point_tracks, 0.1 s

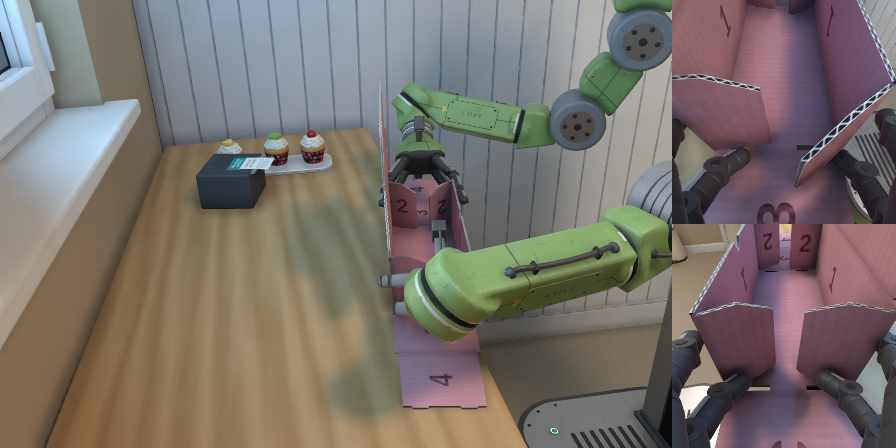R 154 -34 1069, -1 81 -59, -100 4 7, 122, tips 19 -67 149, 18 71 148, -18 33 149, -18 -34 150. L 142 100 864, 10 11 99, 100 -2 -10, 126, tips 19 74 147, 18 -74 147, -18 -34 148, -18 47 148. Base. Camera 1326, -6 -88 -46
0: (418.0, 153.0, 1.140)
1: (463.1, 201.9, 1.064)
2: (382.2, 204.9, 1.074)
3: (0.019, -0.067, 0.149)
4: (0.018, 0.071, 0.148)
5: (-0.018, 0.033, 0.149)
6: (-0.018, -0.034, 0.150)
10: (441.2, 293.3, 0.745)
11: (487.3, 292.7, 0.856)
12: (383.5, 293.8, 0.871)
13: (0.019, 0.074, 0.147)
14: (0.018, -0.074, 0.147)
15: (-0.018, -0.034, 0.148)
16: (-0.018, 0.047, 0.148)
base: (0.000, 0.000, 0.000)

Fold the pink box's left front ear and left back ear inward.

0: (417.0, 141.0, 1.162)
1: (460.1, 187.2, 1.084)
2: (383.2, 190.1, 1.094)
4: (0.018, 0.067, 0.150)
5: (-0.018, 0.032, 0.148)
6: (-0.018, -0.037, 0.150)
10: (443.8, 296.0, 0.750)
11: (487.1, 293.8, 0.864)
12: (384.2, 296.4, 0.875)
14: (0.018, -0.074, 0.146)
16: (-0.018, 0.033, 0.149)
